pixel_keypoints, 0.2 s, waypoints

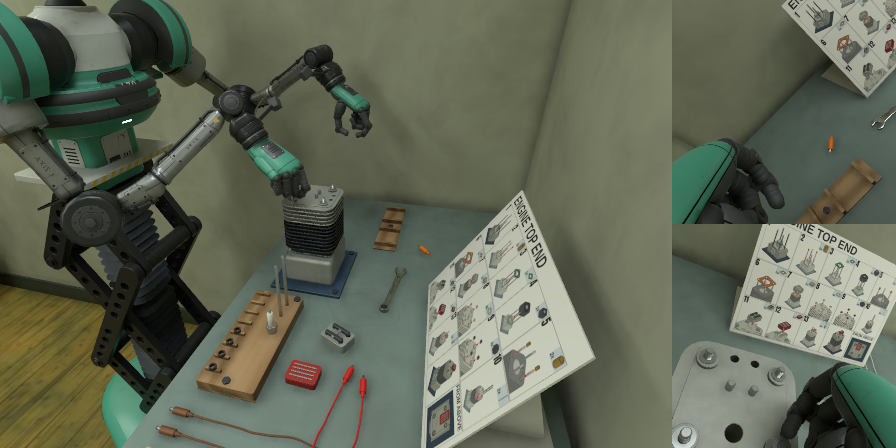R -96 -57 846, 10 79 60, 81 29 -51, 3, tips 18 34 106, 18 59 108, 7 45 65, -10 42 58, -22 41 52. L 44 -230 1031, 1 87 49, -89 -21 40, 10, tips 18 -29 106, 17 -64 108, 6 -43 74, -10 -40 66, -22 -39 59. Base. Camera 582, -1 -87 -49

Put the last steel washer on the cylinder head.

R446389503452461501458464505t500502499i501496498m500500500r500500500l500500500 L516301500509369501521371498t500501500i500500500m500500500r500500500l500500500 B500500500
